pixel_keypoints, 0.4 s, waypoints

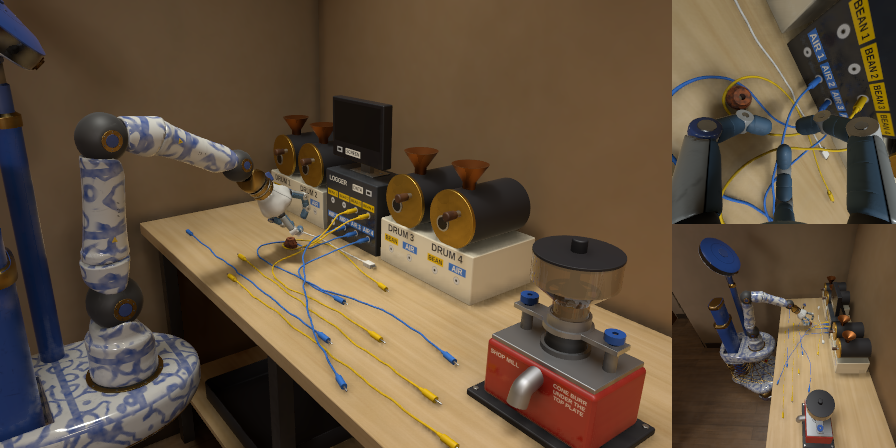R -93 1 1525, 54 54 65, 82 -13 -56, 30, tips 0 -23 132, 20 11 133, -20 12 133. Base. Camera 599, -1 -94 -34

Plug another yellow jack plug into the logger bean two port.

R430466468442505476457498489t500500500i500500500m501500500 B500500500
